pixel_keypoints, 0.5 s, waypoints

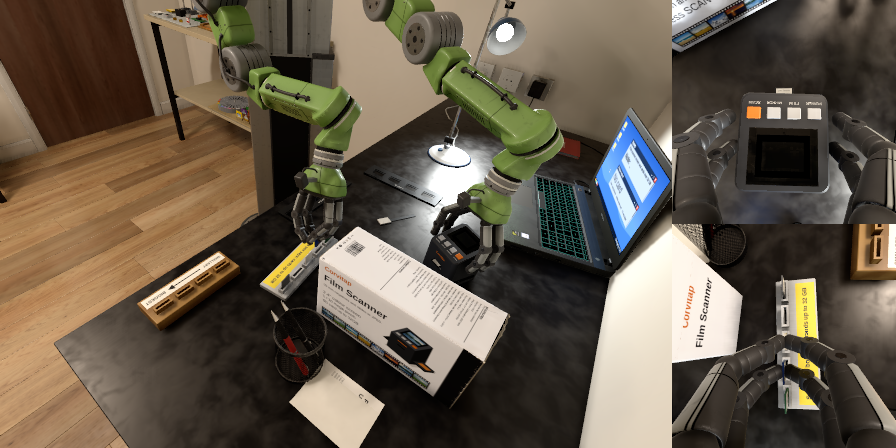R -48 26 708, -20 94 26, -86 -30 42, 0, tips 18 -4 146, 18 7 146, -18 6 146, -18 -7 146. L 259 50 715, -31 79 54, -41 -62 67, 100, tips 18 58 146, 18 -58 147, -18 -58 147, -18 58 147. Base. Camera 1303, 8 -75 -66

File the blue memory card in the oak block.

R442418408432510417425504418t500502498i500497499m500496498r500504498 L659403486616464491661509471t500500500i500500500m500499500r500500500 B500500500
